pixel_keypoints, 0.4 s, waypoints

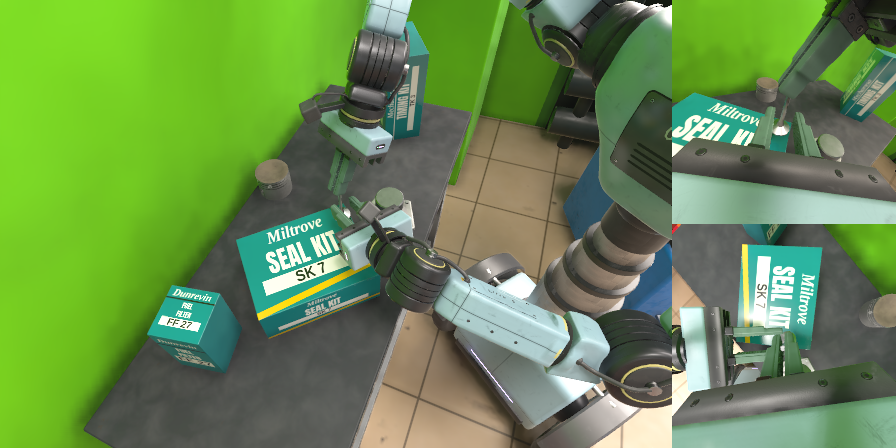R 3 -65 677, -25 76 60, -62 -60 50, 5. L 17 -27 702, -45 -49 75, 87 -43 25, 26. Camera 700, -7 -60 -80

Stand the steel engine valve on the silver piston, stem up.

R521344500504446502497436498 L538518527514459524492474524
